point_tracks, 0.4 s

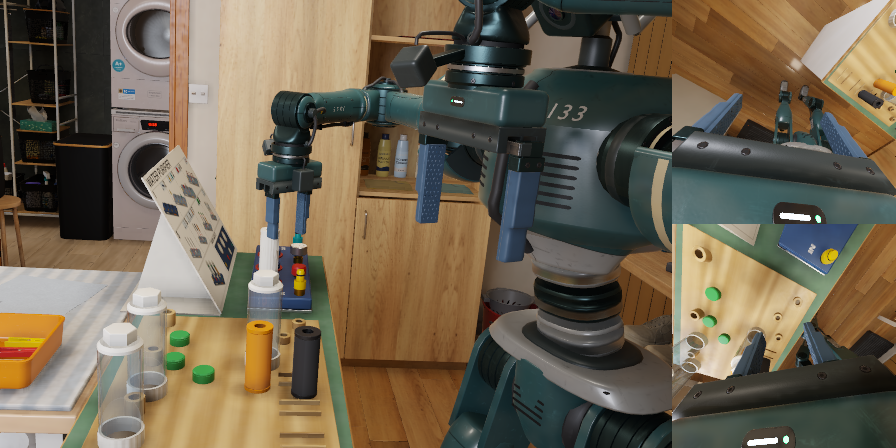R -86 9 1172, -7 96 26, 72 -13 69, 54. L 113 2 577, -7 97 25, -43 -26 87, 110. Base. Camera 515, 7 -96 -25
0: (289.7, 161.1, 1.141)
1: (269.6, 231.2, 1.147)
2: (301.7, 225.5, 1.198)
10: (482.3, 85.0, 0.547)
11: (423.9, 207.7, 0.634)
12: (514.5, 247.1, 0.521)
base: (0.000, 0.000, 0.000)

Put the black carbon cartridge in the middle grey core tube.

0: (299.6, 172.4, 1.050)
1: (277.8, 248.6, 1.055)
2: (312.2, 241.7, 1.105)
10: (482.3, 85.0, 0.547)
11: (423.8, 207.7, 0.634)
12: (514.4, 247.2, 0.521)
